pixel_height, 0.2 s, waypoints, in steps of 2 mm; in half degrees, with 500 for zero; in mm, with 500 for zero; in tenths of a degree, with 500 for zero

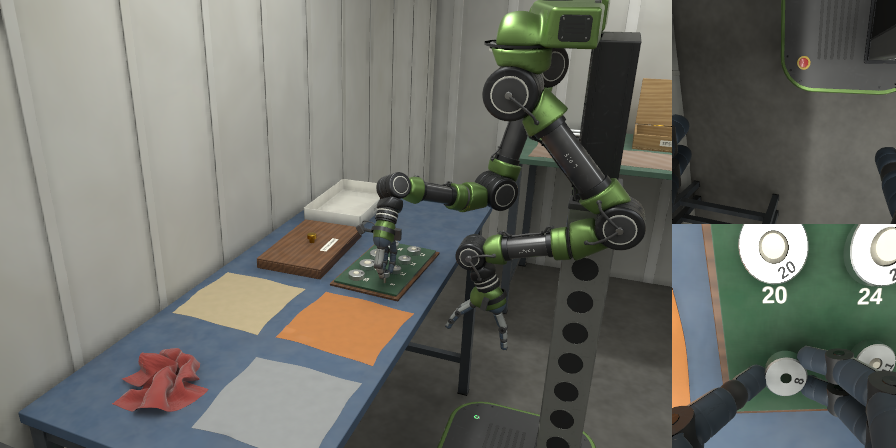R 126 776 1561, 1 100 3, 39 -3 92, 21, tips 0 -20 145, 12 18 146, -12 18 146. L 361 886 1410, -15 98 14, 86 20 -46, 126, tips 0 75 145, 12 -74 147, -12 -74 147. Base. Camera 1690, 0 38 93, 100 1 0

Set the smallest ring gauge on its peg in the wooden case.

R384270456500500500485t500510497i500491497m500491497 L476332402500500500500 B500500500
